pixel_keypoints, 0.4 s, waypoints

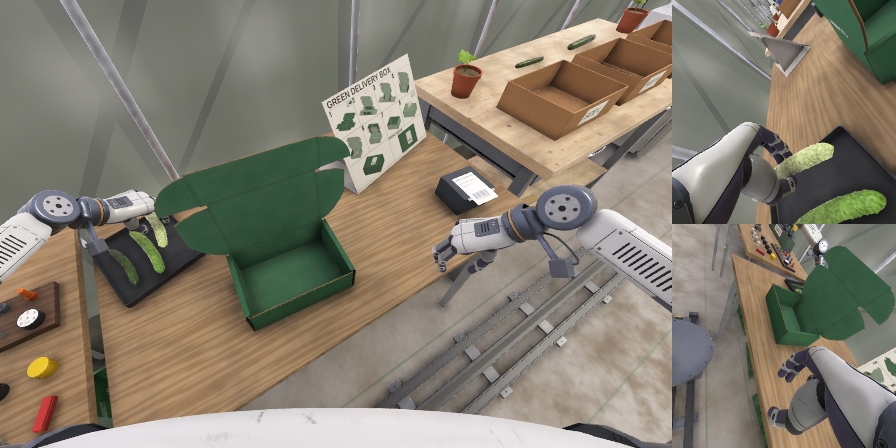R 258 90 608, 1 62 78, -98 -15 12, 44, tips 15 17 124, 24 76 125, 7 77 125, -10 40 66, -22 39 60. L -467 1 747, -6 40 91, -68 65 -33, 21, tips 15 -28 124, 23 -63 126, 6 -65 125, -10 -43 56, -22 -42 51. Base. Head 0 53. Camera 1491, 0 -61 -79

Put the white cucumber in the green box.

R642511500634565501607558499t500500500i500501500r500500500l500500499 L287520331305566341314551345t500487496i499507498m500506498r500500500l501501500 B500500500
